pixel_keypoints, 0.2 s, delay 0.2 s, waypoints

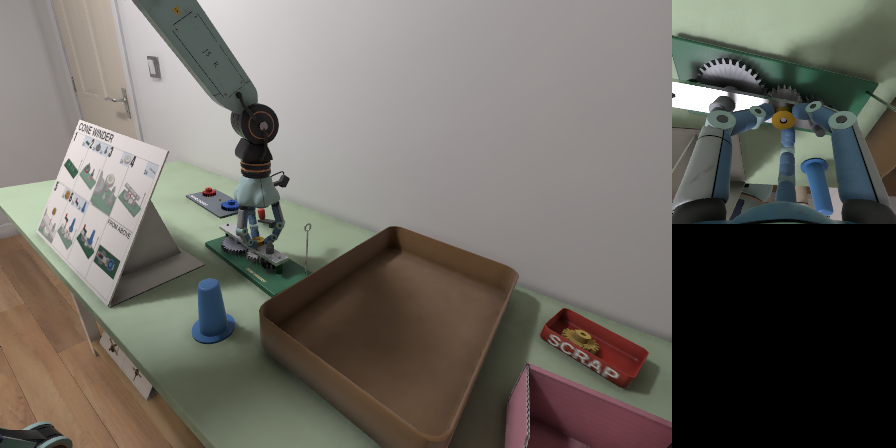R -175 33 683, -8 90 42, 50 40 -77, 25, tips 0 -21 146, 18 10 146, -14 14 146. Base. Camera 403, 8 -90 -43

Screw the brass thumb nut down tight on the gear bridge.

R420445500418512507426529492t500495501i506504500m490499501 B500500500
